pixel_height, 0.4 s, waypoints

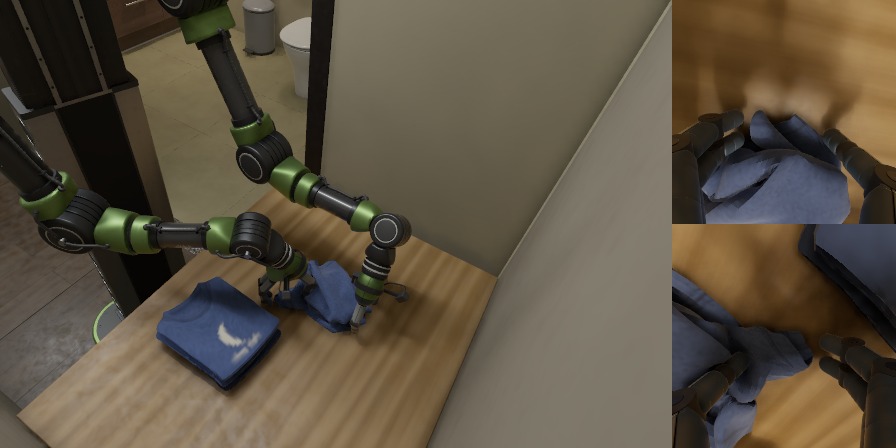R -40 875 570, 0 100 0, -99 0 -15, 65, tips 0 -42 145, 12 41 147, -12 41 147. L 144 876 534, 0 100 0, -44 0 -90, 73, tips 0 46 146, 12 -45 147, -12 -45 147. Base. Camera 903, 7 73 68, 100 -9 0

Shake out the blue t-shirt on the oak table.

R286296024500500500501t500500500i500500500m500500500 L362312024500500500501t500500500i500500500m500500500
